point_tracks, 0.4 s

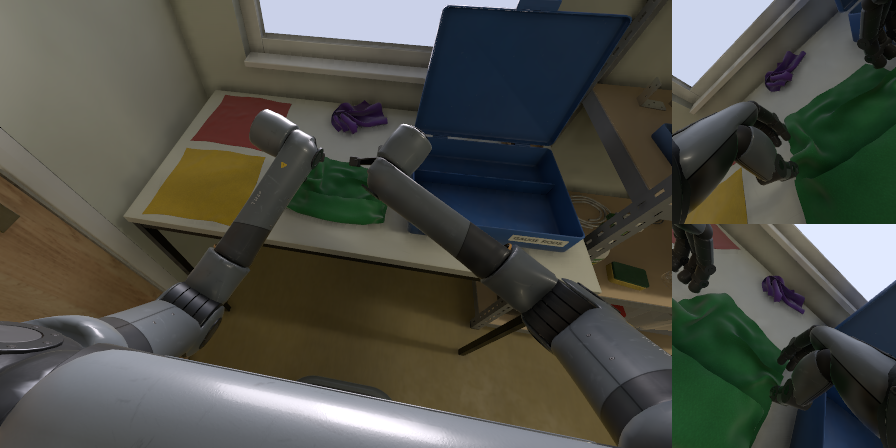R 118 -112 728, 0 55 83, 11 -83 55, 34, tips 16 21 123, 26 72 125, 6 72 125, -15 72 121. L -77 -144 752, 0 55 84, -24 81 -53, 35, tips 17 -21 124, 26 -72 125, 6 -72 124, -15 -72 121. Base. Head 10 56. Camera 1397, 0 -56 -83
0: (388.8, 141.6, 0.629)
1: (381.2, 186.9, 0.714)
2: (381.7, 171.1, 0.743)
3: (0.016, 0.021, 0.123)
4: (0.026, 0.072, 0.125)
5: (0.006, 0.072, 0.125)
6: (-0.015, 0.072, 0.121)
10: (301.4, 130.9, 0.651)
11: (302.7, 175.7, 0.737)
12: (308.7, 160.9, 0.766)
13: (0.017, -0.021, 0.124)
14: (0.026, -0.072, 0.125)
15: (0.006, -0.072, 0.124)
16: (-0.015, -0.072, 0.121)
base: (0.000, 0.000, 0.000)
head: (0.173, 0.978)

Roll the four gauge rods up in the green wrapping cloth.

0: (389.7, 130.1, 0.647)
1: (382.3, 178.2, 0.723)
2: (382.4, 164.2, 0.757)
3: (0.017, 0.021, 0.123)
6: (-0.015, 0.073, 0.121)
10: (309.5, 118.8, 0.670)
11: (308.8, 165.9, 0.748)
12: (314.6, 153.0, 0.781)
14: (0.026, -0.073, 0.125)
15: (0.006, -0.073, 0.124)
